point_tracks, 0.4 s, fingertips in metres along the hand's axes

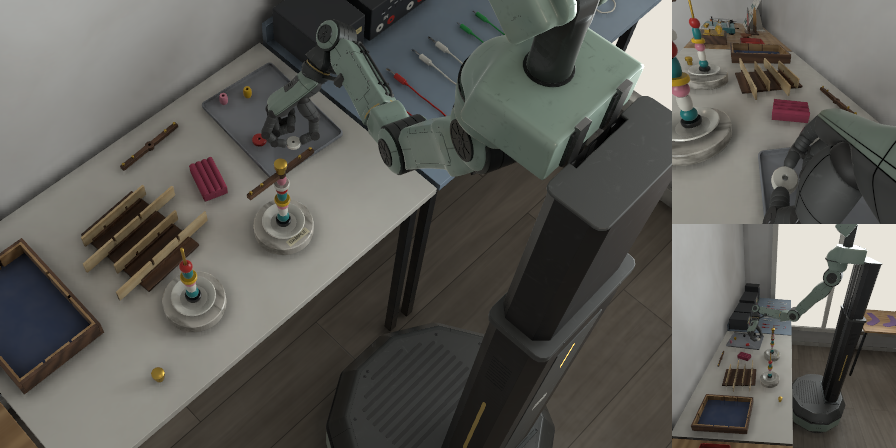R -97 -177 2069, 9 84 53, -99 15 -8, 15, tips 23 31 129, 23 79 130, 8 53 83, -13 49 73. Base. Camera 1726, 2 -52 -85
0: (285.8, 95.6, 2.006)
1: (299.8, 143.3, 2.071)
2: (284.4, 145.6, 2.068)
3 thumb: (0.023, 0.031, 0.129)
4 index: (0.023, 0.079, 0.130)
5 middle: (0.008, 0.053, 0.083)
6 ring: (-0.013, 0.049, 0.073)
base: (0.000, 0.000, 0.000)

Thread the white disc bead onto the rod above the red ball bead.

0: (264.0, 104.6, 1.935)
1: (275.2, 155.0, 1.996)
2: (266.1, 155.8, 1.996)
3 thumb: (0.023, 0.034, 0.128)
4 index: (0.024, 0.074, 0.129)
5 middle: (0.008, 0.054, 0.079)
6 ring: (-0.013, 0.050, 0.071)
base: (0.000, 0.000, 0.001)
